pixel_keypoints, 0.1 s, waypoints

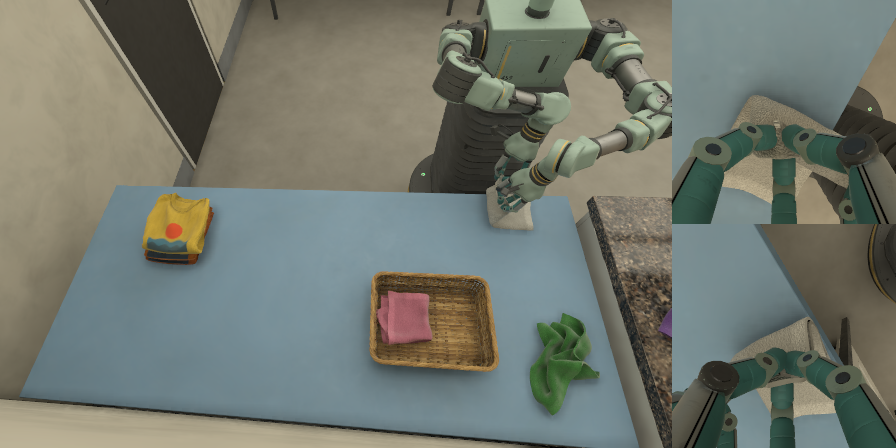R 511 -151 1113, -21 63 75, 91 -15 39, 2, tips 0 -5 147, 2 5 148, -15 7 144. L 499 -64 1065, -19 39 90, -79 -61 10, 5, tips 0 6 145, 7 -8 147, -12 -7 142. Base. Camera 1835, -7 -49 -87

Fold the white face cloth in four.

R707401527674441520681440526t500517489i480485484m515494493 L716455531676472523688488526t500472478i464525463m526515479 B500500500
